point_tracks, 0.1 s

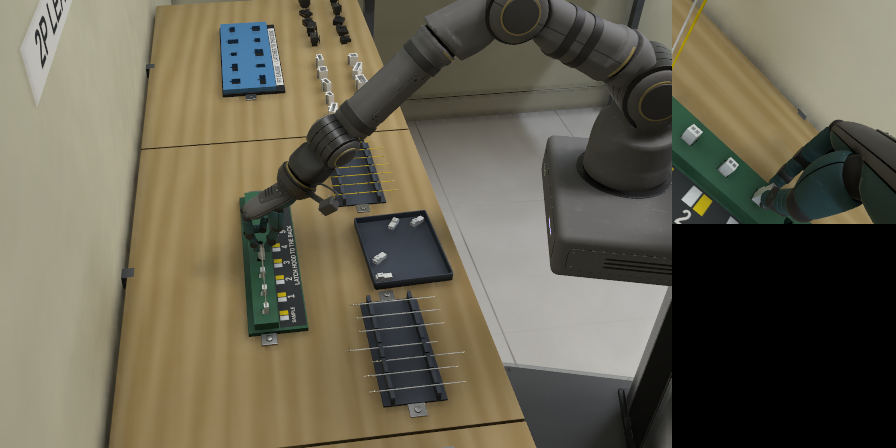R -118 34 1224, -5 79 61, -99 1 -11, 0, tips 13 32 105, 13 48 106, 5 37 56. Base. Camera 1647, 0 -78 -63
0: (261.0, 183.0, 1.151)
1: (267.6, 244.3, 1.225)
2: (255.0, 244.5, 1.223)
3: (0.013, 0.032, 0.105)
4: (0.013, 0.048, 0.106)
5: (0.005, 0.037, 0.056)
base: (0.000, 0.000, 0.000)

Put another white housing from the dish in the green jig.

0: (259.7, 183.9, 1.153)
1: (266.3, 245.0, 1.228)
2: (253.7, 245.2, 1.226)
3: (0.013, 0.039, 0.103)
4: (0.014, 0.040, 0.104)
